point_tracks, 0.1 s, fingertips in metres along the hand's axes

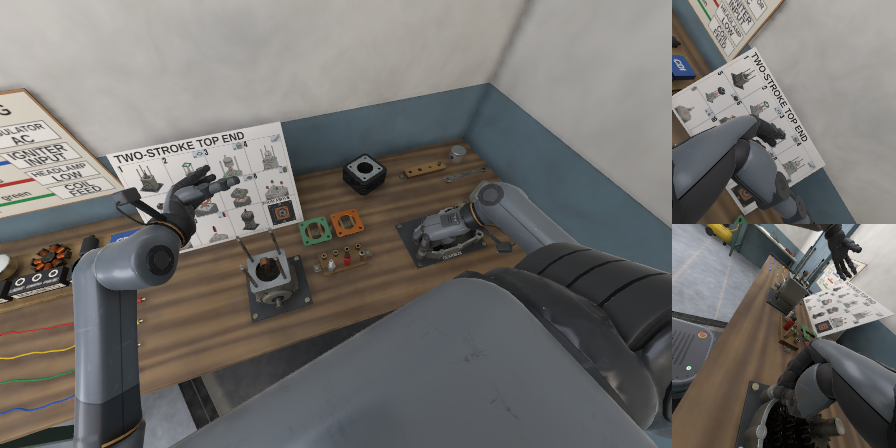R 251 64 698, -5 52 85, -100 -6 -2, 0, tips 11 46 119, 23 39 117, 6 56 122, -14 43 56. L -240 -95 521, 63 -59 51, 74 24 -63, 96, tips 17 13 122, 29 -106 123, 6 -107 125, -18 -107 121. Base. Camera 678, 0 -55 -83
0: (444.1, 223.3, 0.596)
1: (429.7, 246.3, 0.699)
2: (422.5, 245.9, 0.698)
3 thumb: (0.011, 0.046, 0.119)
4 index: (0.023, 0.039, 0.117)
5 middle: (0.006, 0.056, 0.122)
6 ring: (-0.014, 0.043, 0.056)
10: (160.7, 209.4, 0.460)
11: (231.4, 180.5, 0.484)
12: (206.3, 173.6, 0.558)
13 thumb: (0.017, 0.013, 0.122)
14 index: (0.029, -0.106, 0.123)
15 middle: (0.006, -0.107, 0.125)
16 ring: (-0.018, -0.107, 0.121)
base: (0.000, 0.000, 0.000)

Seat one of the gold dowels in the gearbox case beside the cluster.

0: (444.6, 219.0, 0.584)
1: (430.9, 243.2, 0.686)
2: (421.7, 242.7, 0.686)
3 thumb: (0.015, 0.034, 0.121)
4 index: (0.025, 0.058, 0.122)
5 middle: (0.006, 0.067, 0.123)
6 ring: (-0.014, 0.041, 0.060)
10: (159.8, 209.9, 0.460)
11: (230.6, 180.9, 0.484)
12: (205.6, 174.0, 0.558)
base: (0.000, 0.000, 0.001)
